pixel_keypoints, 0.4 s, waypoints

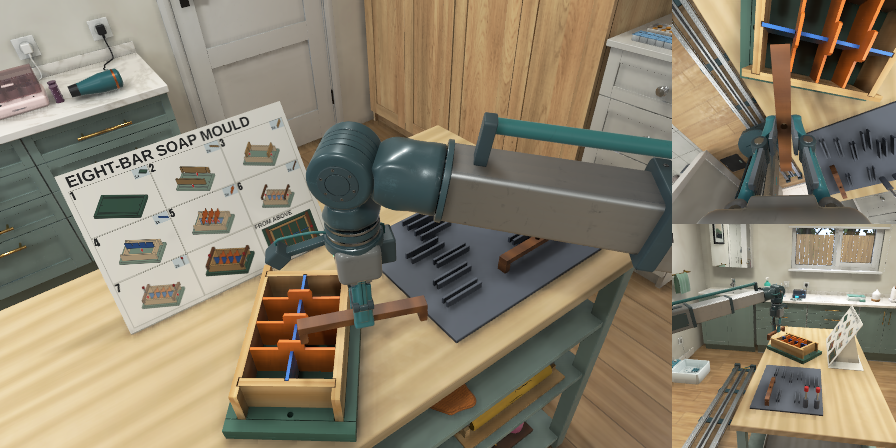R 34 114 637, 11 77 63, -15 -61 77, 17. Base. Camera 657, -10 -77 -63

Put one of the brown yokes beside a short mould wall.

R424609447441713463444694443 B500500500
